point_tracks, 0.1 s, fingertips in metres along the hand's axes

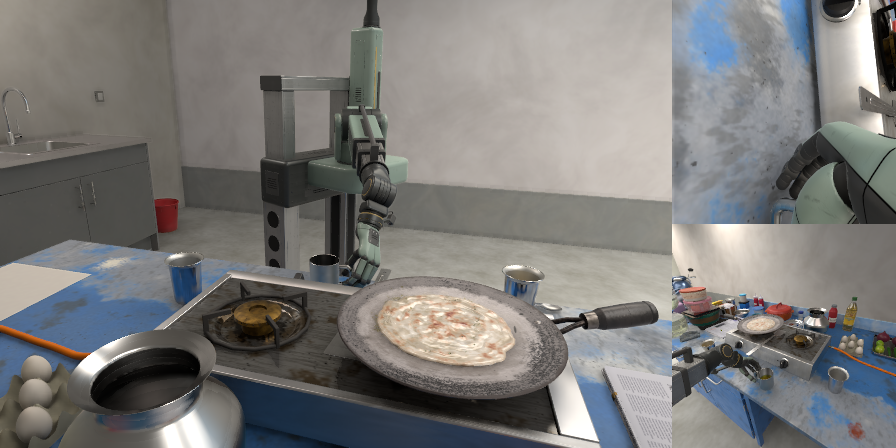R 35 137 1079, -59 76 28, 30 52 -80, 43, tips 15 18 124, 21 75 126, 4 76 125, -12 76 122. Camera 496, 1 -95 -31
0: (378.7, 241.8, 1.046)
1: (345.2, 270.1, 1.104)
2: (353.4, 285.7, 1.054)
3 thumb: (0.015, 0.018, 0.124)
4 index: (0.021, 0.075, 0.126)
5 middle: (0.004, 0.076, 0.125)
6 ring: (-0.012, 0.076, 0.122)

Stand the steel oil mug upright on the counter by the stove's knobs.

0: (379.7, 235.5, 1.042)
1: (345.9, 263.4, 1.106)
2: (356.0, 281.7, 1.046)
3 thumb: (0.015, 0.011, 0.124)
4 index: (0.021, 0.082, 0.126)
5 middle: (0.004, 0.083, 0.125)
6 ring: (-0.012, 0.083, 0.122)
